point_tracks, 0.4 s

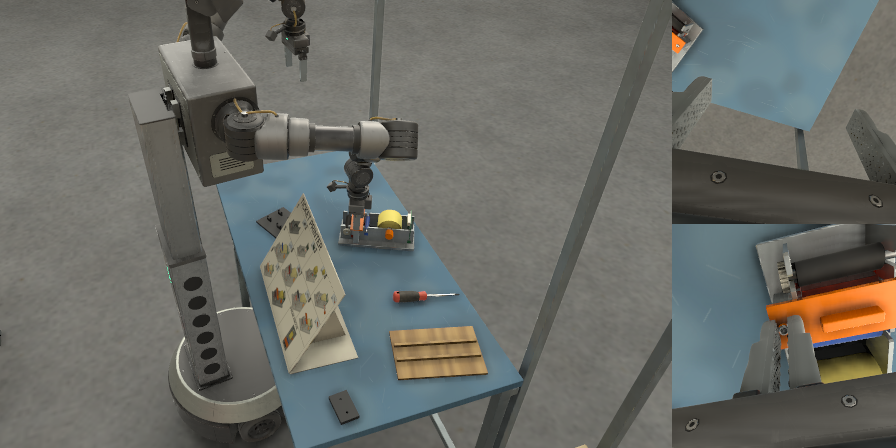R 67 2 1839, 0 76 65, 11 -64 76, 8. L -127 -490 1810, 0 77 64, -43 -58 69, 110. Base. Camera 2124, 0 -76 -64
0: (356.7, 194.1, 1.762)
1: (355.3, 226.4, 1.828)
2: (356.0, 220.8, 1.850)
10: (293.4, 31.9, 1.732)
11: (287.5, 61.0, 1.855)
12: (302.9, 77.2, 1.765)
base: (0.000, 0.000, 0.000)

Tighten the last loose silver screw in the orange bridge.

0: (356.7, 194.1, 1.762)
1: (354.8, 225.6, 1.832)
2: (356.7, 221.7, 1.847)
